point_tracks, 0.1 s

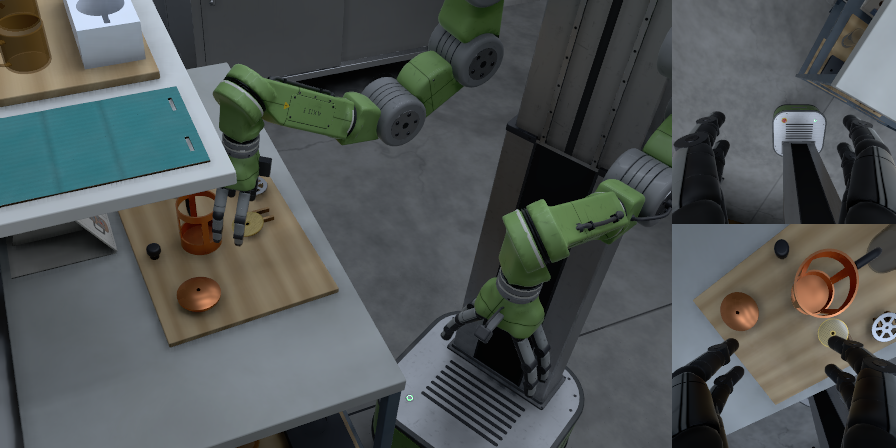R -177 -17 1316, -15 71 69, 11 -68 73, 99, tips 18 -58 147, 18 57 147, -18 57 147, -18 -57 147. L 239 196 1132, -6 72 69, -75 -49 44, 126, tips 18 74 147, 18 -74 147, -18 -74 147, -18 74 147. Base. Camera 1901, 4 -72 -69
0: (238.2, 160.5, 1.234)
1: (227.0, 236.6, 1.273)
2: (240.8, 191.1, 1.360)
3: (0.018, -0.058, 0.147)
4: (0.018, 0.057, 0.147)
5: (-0.018, 0.057, 0.147)
6: (-0.018, -0.057, 0.147)
10: (511.2, 301.3, 1.049)
11: (453.5, 325.8, 1.165)
12: (535.1, 381.0, 1.100)
13: (0.018, 0.074, 0.147)
14: (0.018, -0.074, 0.147)
15: (-0.018, -0.074, 0.147)
16: (-0.018, 0.074, 0.147)
base: (0.000, 0.000, 0.000)

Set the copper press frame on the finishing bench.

0: (228.5, 155.2, 1.240)
1: (211.6, 228.9, 1.283)
2: (235.8, 184.9, 1.367)
3: (0.018, -0.058, 0.146)
4: (0.018, 0.058, 0.147)
5: (-0.018, 0.058, 0.147)
6: (-0.018, -0.058, 0.147)
10: (511.6, 301.0, 1.049)
11: (453.8, 325.6, 1.165)
12: (535.4, 380.8, 1.100)
